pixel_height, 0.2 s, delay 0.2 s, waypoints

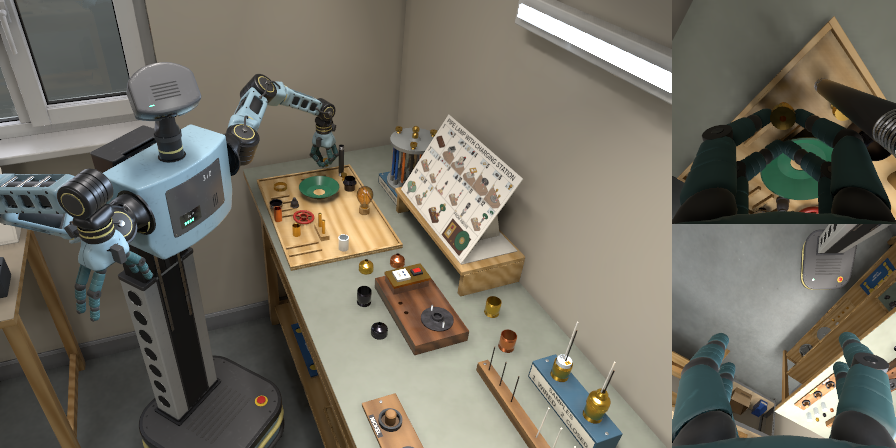R -423 750 801, 0 100 0, 51 0 86, 112, tips 19 -66 131, 19 66 131, -19 66 131, -19 -66 131. L -43 1103 1889, 0 100 0, 89 0 -45, 18, tips 19 16 130, 19 -18 131, -19 -6 127, -19 5 126. Base. Camera 1175, 0 59 80, 100 0 0

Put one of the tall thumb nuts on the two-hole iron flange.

R114289425500500500500 L323148130499501500486t500485493i500526488m500510494r500490494 B500500500
